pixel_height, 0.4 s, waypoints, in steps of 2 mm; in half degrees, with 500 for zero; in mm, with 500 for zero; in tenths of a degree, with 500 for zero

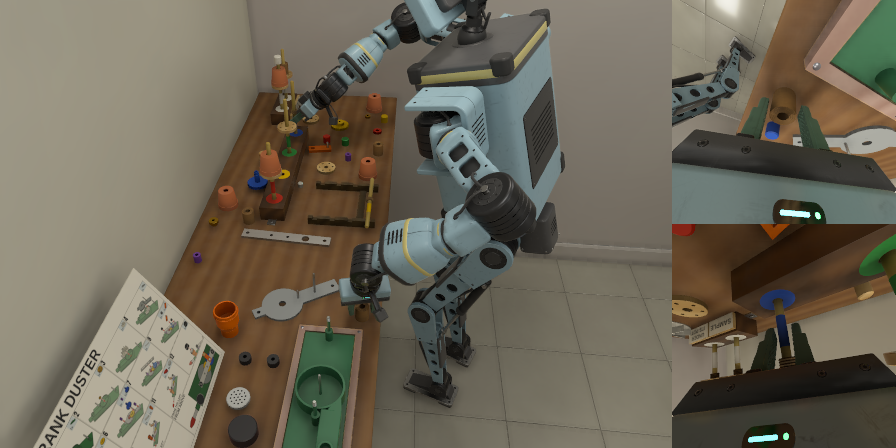R -159 959 1660, -66 71 27, -38 0 -93, 22. L 43 1023 874, -3 97 26, -99 0 -14, 42. Base. Camera 1877, -1 65 76, 100 2 0

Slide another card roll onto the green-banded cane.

R294119459500500500511 L361307427500500500489 B500500500
